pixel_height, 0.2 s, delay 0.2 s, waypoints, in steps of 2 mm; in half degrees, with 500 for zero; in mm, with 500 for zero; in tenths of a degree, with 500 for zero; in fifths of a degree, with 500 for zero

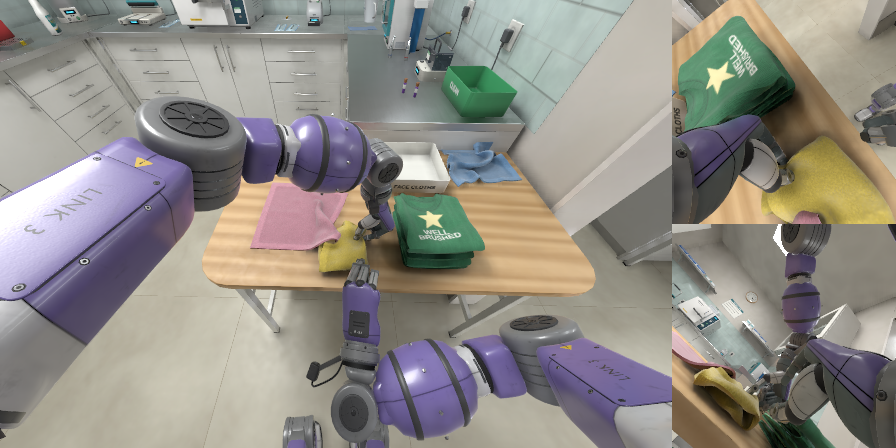R 55 437 213, 26 43 87, -9 -88 47, 17, tips 15 24 125, 16 70 125, 6 43 75, -10 40 66. L 64 477 333, -53 85 -3, -85 -53 -5, 0, tips 16 -38 124, 16 -56 125, 7 -45 63, -10 -43 56. Base. Head 0 52. Camera 1310, 0 78 62, 100 0 0

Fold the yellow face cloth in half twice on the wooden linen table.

R361272436500500500501t500499500i500501500m499500500r500500500 L358236418500500498507t499508501i499493501m500501508r500502509 B500500500
